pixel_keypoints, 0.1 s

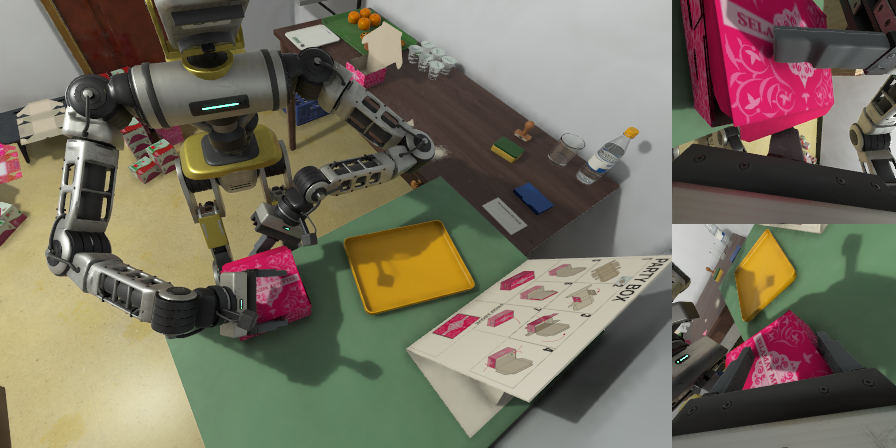R -114 150 669, 65 7 75, 4 99 -13, 88. L -180 71 731, -62 73 29, -67 -31 -67, 0. Base. Camera 1570, 7 -56 -82

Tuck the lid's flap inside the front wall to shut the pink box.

R391618500 L449482515414543499424549502 B500500500
